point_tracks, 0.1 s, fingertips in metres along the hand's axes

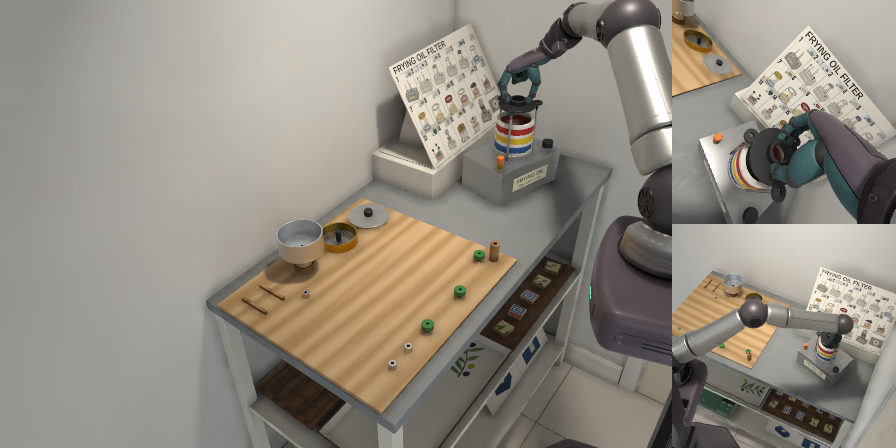R 479 -331 1482, 7 80 60, -91 -20 37, 36, tips 15 21 124, 24 71 125, 5 72 125, -10 42 56, -22 42 51. Base. Camera 1769, -8 -81 -59
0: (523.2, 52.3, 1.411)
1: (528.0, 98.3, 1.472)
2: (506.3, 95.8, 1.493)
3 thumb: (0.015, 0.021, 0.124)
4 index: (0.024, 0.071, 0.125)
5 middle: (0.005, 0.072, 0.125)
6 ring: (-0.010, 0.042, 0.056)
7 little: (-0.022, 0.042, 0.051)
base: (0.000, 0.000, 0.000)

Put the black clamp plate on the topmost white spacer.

0: (523.1, 53.5, 1.413)
1: (525.0, 99.0, 1.477)
2: (509.0, 97.1, 1.492)
3 thumb: (0.017, 0.049, 0.116)
4 index: (0.022, 0.057, 0.122)
5 middle: (0.006, 0.059, 0.121)
